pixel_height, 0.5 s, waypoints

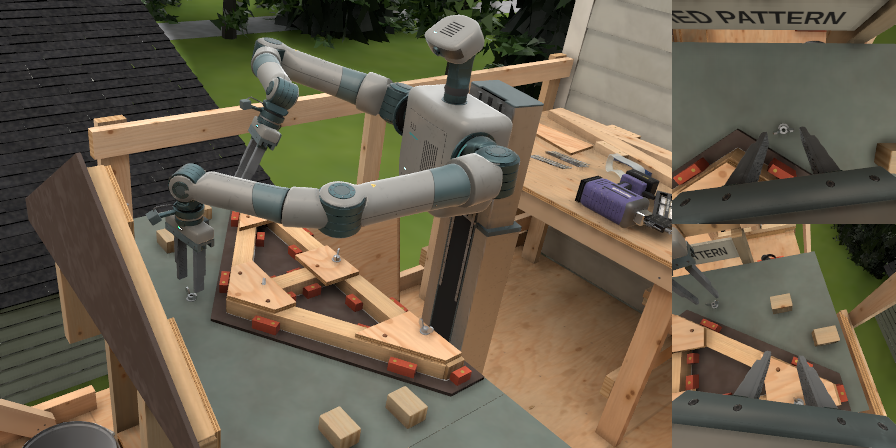R -183 815 1649, -37 91 -21, -31 10 95, 48. L -262 929 1315, 0 100 0, -71 0 70, 58. Base. Camera 977, 5 49 87, 100 -9 0

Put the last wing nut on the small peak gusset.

R241178161 L190292010500500500500 B500500500
